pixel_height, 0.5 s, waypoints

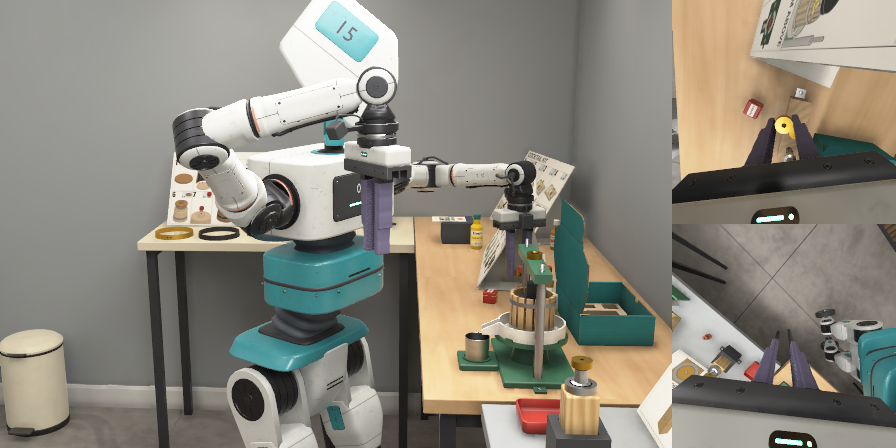R 63 326 1286, 0 100 -1, -51 1 86, 22. L 471 592 2039, 1 100 0, 96 -1 27, 31. Base. Camera 679, 0 22 98, 100 1 0

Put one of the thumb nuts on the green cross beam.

R376244352 L487253170500448501469 B500500500
